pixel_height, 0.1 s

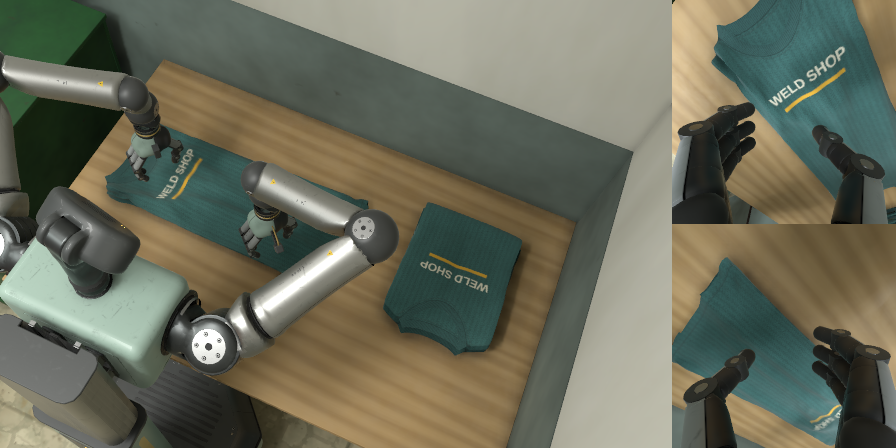R -72 1522 752, 1 100 -1, -92 0 -40, 67, tips 0 -43 145, 23 42 146, 0 41 146, -23 41 146. L -360 1513 952, 0 100 -1, 90 0 44, 66, tips 0 43 145, 23 -41 146, 0 -41 146, -23 -41 146. Base. Camera 1671, 5 88 46, 100 -6 0

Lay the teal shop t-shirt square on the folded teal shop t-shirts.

R268238149501502500501t500499500i500500500m500500500r500501500 L160162159500502500501t500501500i500500500m500499500r500500500 B500500500
